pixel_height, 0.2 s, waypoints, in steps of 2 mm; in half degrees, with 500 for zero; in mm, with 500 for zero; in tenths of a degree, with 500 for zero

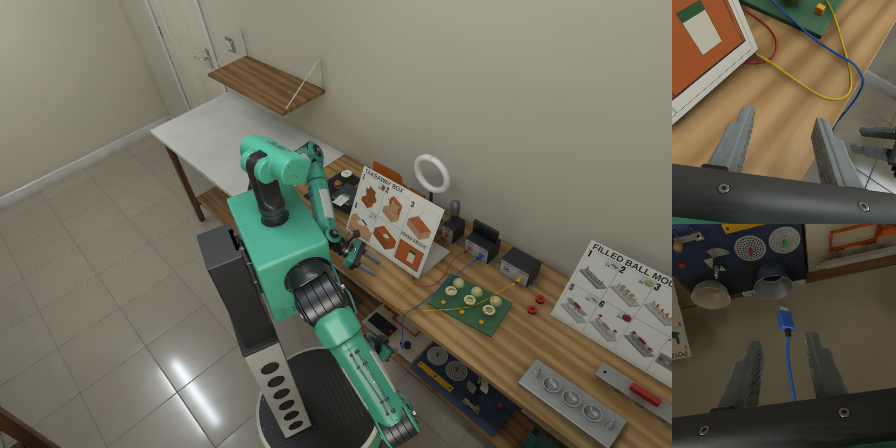R 17 1561 914, 49 76 42, -65 -1 76, 36. L -15 1341 1125, 77 57 -28, -34 0 -94, 49. Base. Camera 2247, -9 69 72, 99 12 0

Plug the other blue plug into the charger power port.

R392344334503532494497 L374267453500500500500 B500500500
